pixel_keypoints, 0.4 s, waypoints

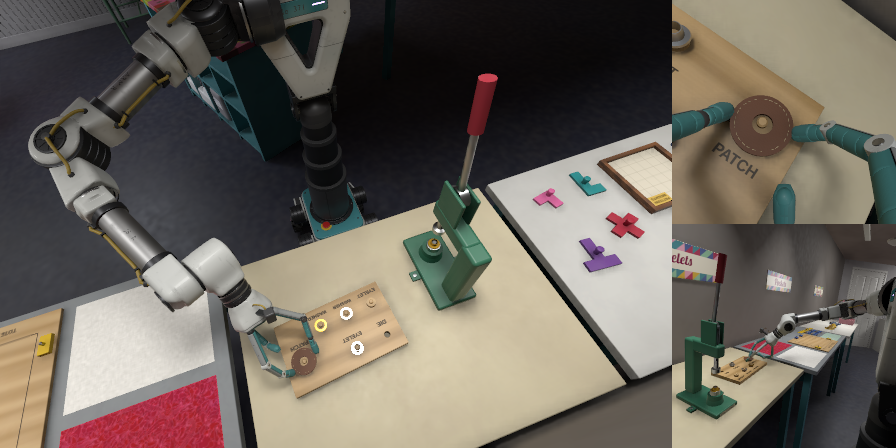R -94 309 693, 47 81 35, -83 54 -14, 45, tips 0 -57 199, 12 7 200, -14 8 146. Camera 765, -8 -53 -84

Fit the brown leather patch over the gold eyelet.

R425650490467696490444720492t500502500i498498499m500500499
